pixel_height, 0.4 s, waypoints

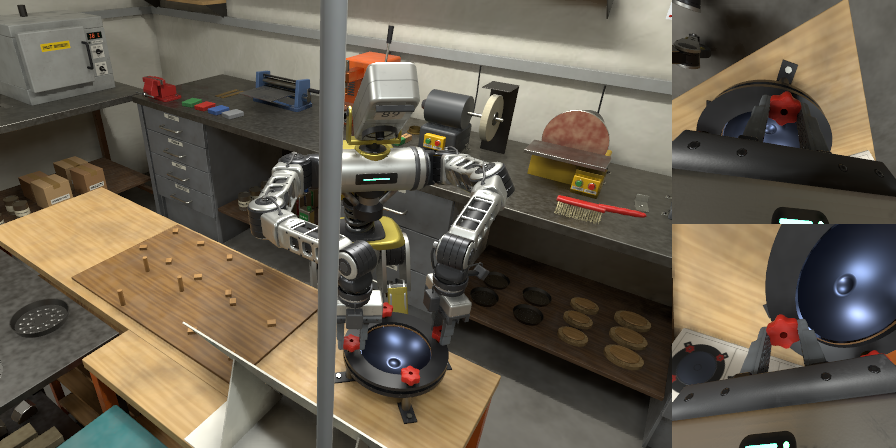R 51 719 738, 0 100 0, 100 0 2, 33. L 243 719 773, 0 100 0, 26 0 -97, 33. Base. Camera 823, 1 51 86, 100 -3 0

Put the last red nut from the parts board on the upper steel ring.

R351342103500605500490 L440332103500604500490 B500500500
